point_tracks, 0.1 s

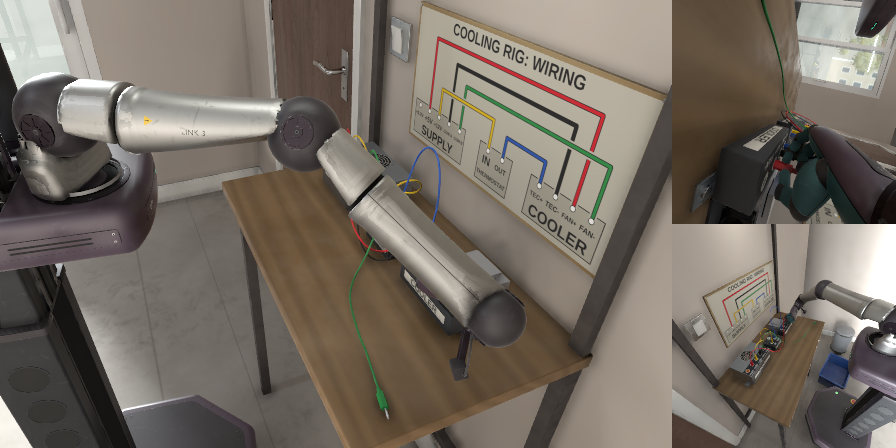R 204 98 900, 46 -2 89, -85 -31 43, 0, tips 16 36 105, 19 57 108, 7 45 62, -10 43 56, -22 42 51. Base. Camera 660, 0 -81 -58
0: (430.0, 287.0, 0.793)
1: (454.7, 280.0, 0.896)
2: (444.0, 275.9, 0.904)
3: (0.016, 0.036, 0.105)
4: (0.019, 0.057, 0.108)
5: (0.007, 0.045, 0.062)
6: (-0.010, 0.043, 0.056)
7: (-0.022, 0.042, 0.051)
base: (0.000, 0.000, 0.000)

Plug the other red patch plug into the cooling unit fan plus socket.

0: (428.1, 288.9, 0.797)
1: (452.9, 282.0, 0.900)
2: (442.4, 278.0, 0.909)
3: (0.020, 0.051, 0.096)
4: (0.022, 0.041, 0.097)
5: (0.007, 0.044, 0.063)
6: (-0.011, 0.043, 0.055)
